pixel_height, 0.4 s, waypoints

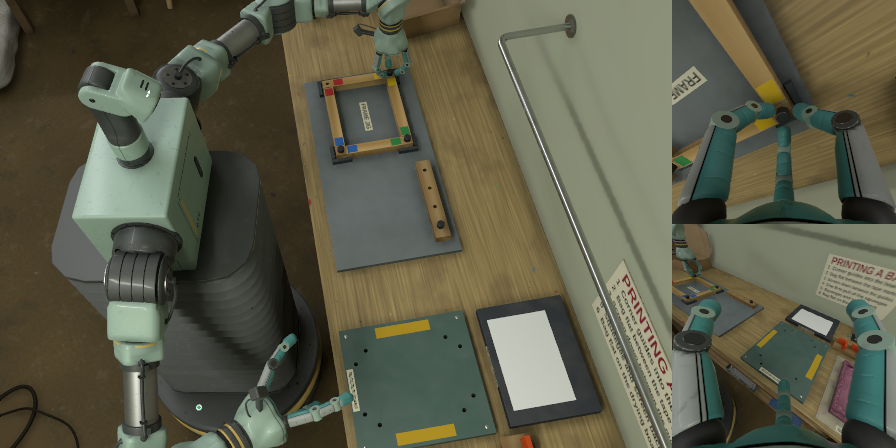R -101 1061 322, 74 25 62, 52 38 -77, 142, tips 0 -82 147, 71 41 147, -71 41 147. L 67 1304 1264, 0 100 0, -16 0 99, 25, tips 0 20 146, 18 -10 146, -18 -10 146. Base. Camera 1347, -5 86 51, 100 6 0

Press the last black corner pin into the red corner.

R314382286500500500500 L391063088504500488501t500501501i500500501m499500500 B500500500
